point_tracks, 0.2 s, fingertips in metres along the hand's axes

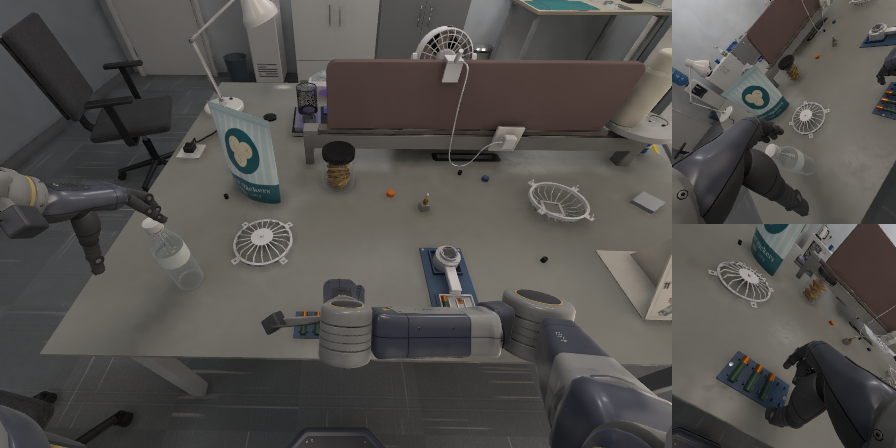R -4 189 595, 0 67 74, 0 -74 67, 43, tips 15 7 124, 15 86 126, 6 43 74, -10 40 66, -21 39 60. L -337 26 474, 0 67 74, -42 67 -61, 96, tips 15 12 123, 21 -106 124, 4 -106 125, -13 -107 122, -28 -104 102. Base. Head 0 48. Camera 625, 0 -67 -75
0: (333.2, 285.4, 0.506)
1: (333.1, 330.2, 0.574)
2: (333.3, 301.1, 0.616)
3 thumb: (0.015, 0.007, 0.124)
4 index: (0.015, 0.086, 0.126)
5 middle: (0.006, 0.043, 0.074)
6 ring: (-0.010, 0.040, 0.066)
7 little: (-0.021, 0.039, 0.060)
10: (81.9, 182.4, 0.385)
11: (96.7, 266.1, 0.439)
12: (157.5, 215.7, 0.509)
13 thumb: (0.015, 0.012, 0.123)
14 index: (0.021, -0.106, 0.124)
15 middle: (0.004, -0.106, 0.125)
16 ring: (-0.013, -0.107, 0.122)
17 little: (-0.028, -0.104, 0.102)
base: (0.000, 0.000, 0.000)
head: (0.002, 0.839)

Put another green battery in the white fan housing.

0: (330.5, 289.6, 0.521)
1: (330.4, 332.5, 0.590)
2: (331.5, 303.7, 0.632)
4 index: (0.015, 0.087, 0.126)
5 middle: (0.006, 0.044, 0.074)
6 ring: (-0.010, 0.041, 0.065)
10: (81.7, 182.5, 0.385)
11: (96.6, 266.1, 0.439)
12: (157.4, 215.8, 0.509)
